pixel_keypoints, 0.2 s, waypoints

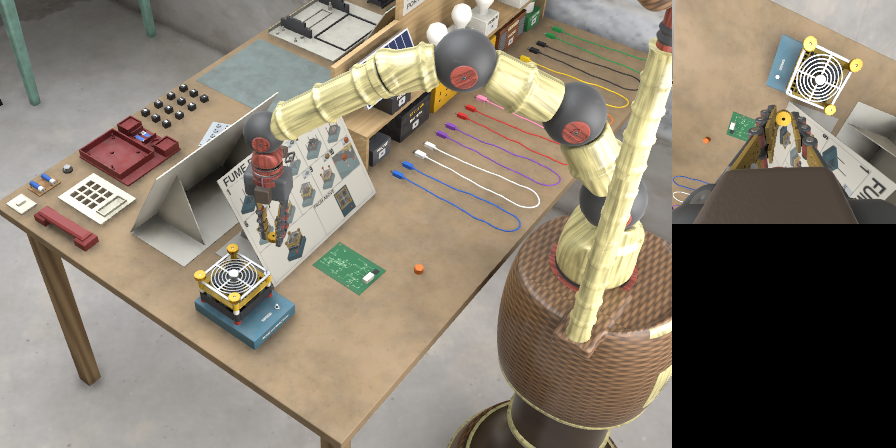R -137 18 1835, 1 71 71, -97 -17 18, 22. Base. Camera 2323, 0 -71 -70

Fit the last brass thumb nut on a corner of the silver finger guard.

R423470501433531502419528500 B500500500
